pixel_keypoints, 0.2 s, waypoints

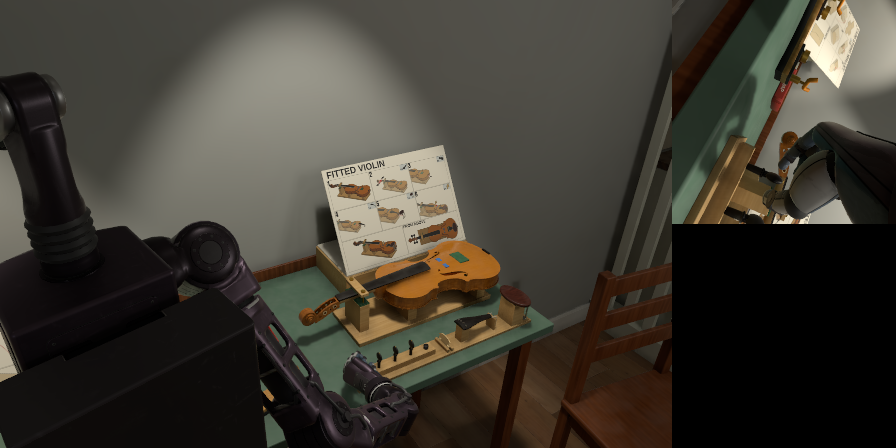R 60 317 1188, 20 -21 96, -96 -22 16, 15, tips 13 20 105, 13 59 105, 5 37 62, -9 33 56, -18 32 50. Base. Camera 903, -1 -87 -49

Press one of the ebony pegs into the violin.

R517747500532709501520704500t500500500i500500499m500500500r500500500l500500500 B500500500
